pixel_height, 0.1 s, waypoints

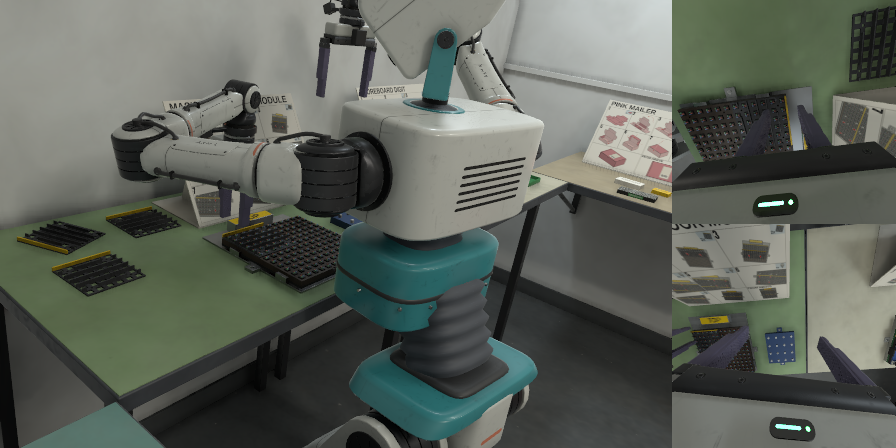R 48 239 1481, 0 100 0, 80 0 60, 128. L -160 479 1149, 1 100 0, -77 0 64, 50. Base. Camera 551, 5 38 92, 99 -13 0

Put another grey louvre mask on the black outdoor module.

R342091311500499500500 L212212067500501500500 B500500500
